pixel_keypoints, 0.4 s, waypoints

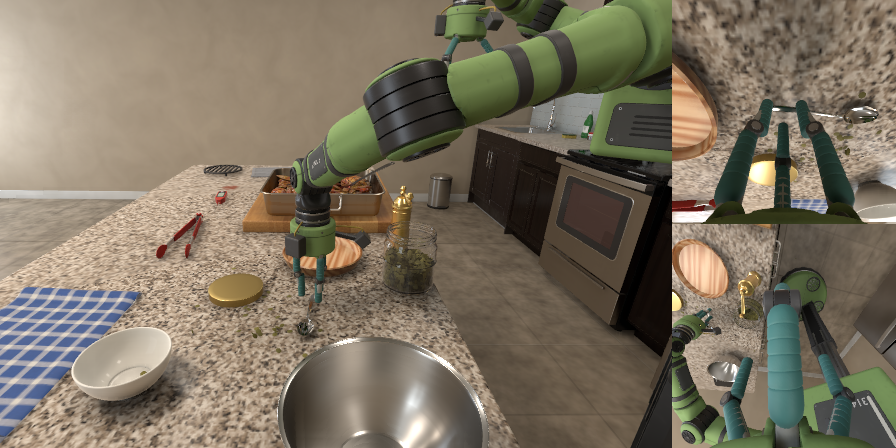R 267 -302 791, -1 93 36, 70 -25 67, 102. L -44 130 715, -2 93 36, 46 33 -83, 32. Camera 403, 1 -93 -36

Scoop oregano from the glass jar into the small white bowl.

R629199500 L476526508482619508471600507
